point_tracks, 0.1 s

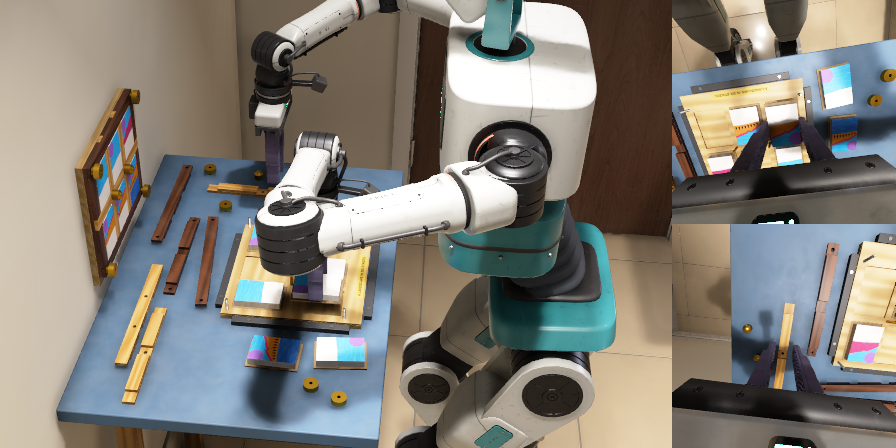R -117 -103 2034, -1 80 61, -14 60 -79, 31. L -31 96 1773, -1 80 60, -10 59 -80, 54. Base. Camera 1207, 1 -80 -60
0: (273.3, 116.9, 1.961)
1: (277.0, 162.8, 2.054)
2: (272.1, 177.4, 2.014)
10: (316.9, 222.8, 1.702)
11: (314.2, 294.0, 1.744)
12: (319.3, 266.2, 1.803)
base: (0.000, 0.000, 0.000)

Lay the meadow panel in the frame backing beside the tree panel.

10: (316.4, 227.7, 1.711)
11: (314.9, 297.3, 1.754)
12: (319.2, 273.9, 1.806)
